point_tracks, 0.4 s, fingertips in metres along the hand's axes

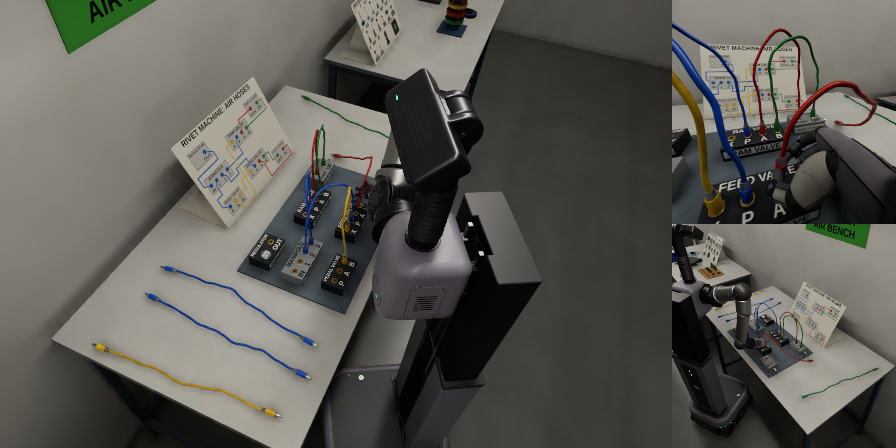R 67 -64 1422, -69 68 26, -48 -69 54, 3, tips 15 28 91, 15 49 92, 5 38 52, -9 37 46. Base. Camera 1118, 4 -65 -76
0: (384.8, 174.9, 1.392)
1: (358.6, 204.8, 1.416)
2: (354.9, 199.8, 1.428)
3 thumb: (0.015, 0.028, 0.091)
4 index: (0.015, 0.049, 0.092)
5 middle: (0.005, 0.038, 0.052)
6 ring: (-0.009, 0.037, 0.046)
base: (0.000, 0.000, 0.000)

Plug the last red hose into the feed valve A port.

0: (380.9, 176.5, 1.385)
1: (356.5, 207.0, 1.421)
2: (353.2, 202.6, 1.431)
3 thumb: (0.016, 0.042, 0.083)
4 index: (0.018, 0.035, 0.083)
5 middle: (0.005, 0.038, 0.051)
